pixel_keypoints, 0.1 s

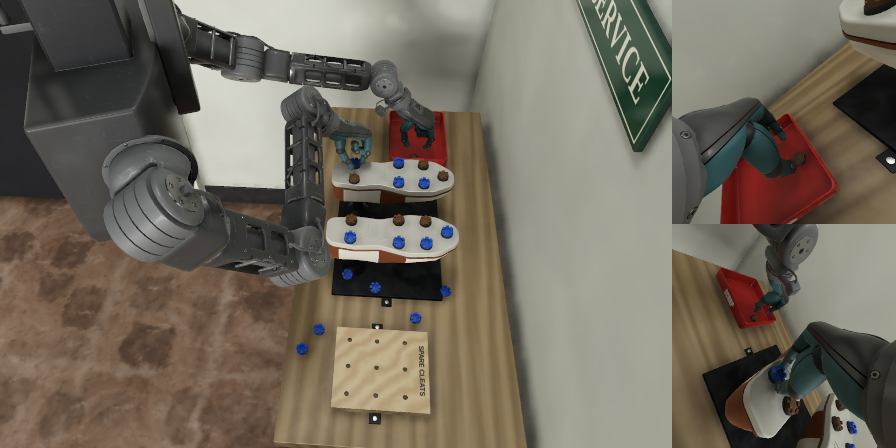R 52 -152 1315, 19 76 62, 89 -40 22, 9, tips 11 28 124, 16 60 124, 7 45 62, -10 43 56. L 223 -221 1496, 0 61 79, -99 -12 10, 21, tips 15 -22 124, 15 -73 125, 7 -44 74, -10 -40 66. Base. Camera 1107, -1 -62 -79

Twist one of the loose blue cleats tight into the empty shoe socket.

R516338504518407503525404500t507522493i503485495m500500500r500500500 L584325495570374496588378495t500500500i500500500m500500499r500500499 B500500500
